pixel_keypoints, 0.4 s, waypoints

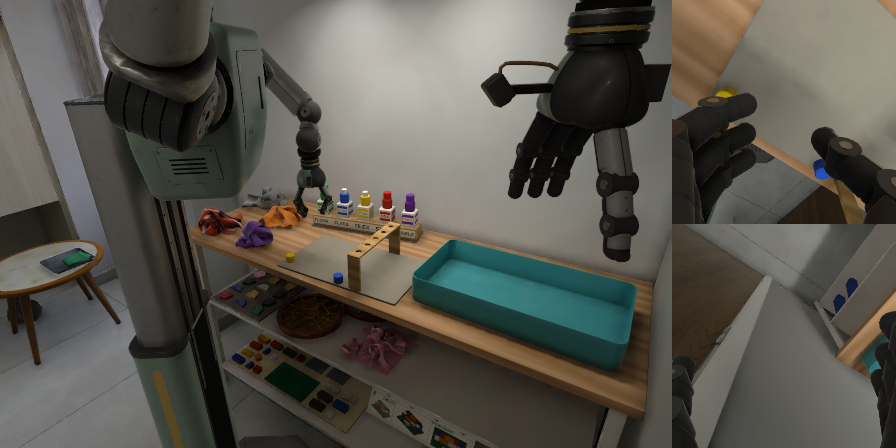R 234 -16 398, 5 91 41, 0 -41 91, 126, tips 0 -75 145, 23 74 147, 0 74 147, -23 74 147. L -74 -46 1316, 5 91 40, 100 -2 -8, 40, tips 0 29 145, 23 -28 146, 0 -28 147, -23 -28 147. Base. Camera 670, -5 -91 -41

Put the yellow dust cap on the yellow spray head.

R757285499778523500698440500 L452457499466508498445508499t500499500i500500500m500501500r500500500 B500500500
